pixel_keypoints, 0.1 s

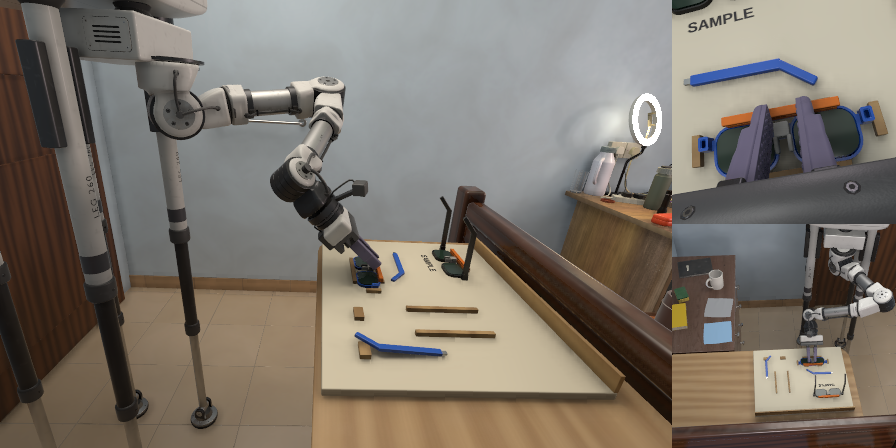R 74 70 683, 68 67 28, 4 35 -94, 20. Base. Camera 348, 6 -93 -35

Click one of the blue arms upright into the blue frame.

R497484455537540463541557452 B500500500
